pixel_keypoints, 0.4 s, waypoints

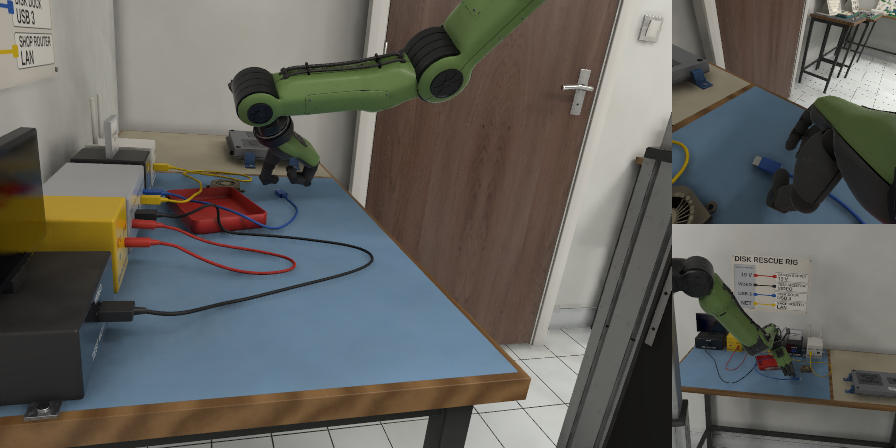R -97 -74 924, -31 70 64, 85 -10 52, 16, tips 17 25 106, 17 68 107, 6 44 74, -10 40 66. Base. Camera 268, 10 -94 -33

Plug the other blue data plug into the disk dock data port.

R457374522438455522452453516t500500500i500500500m500500500r500500500 B500500500
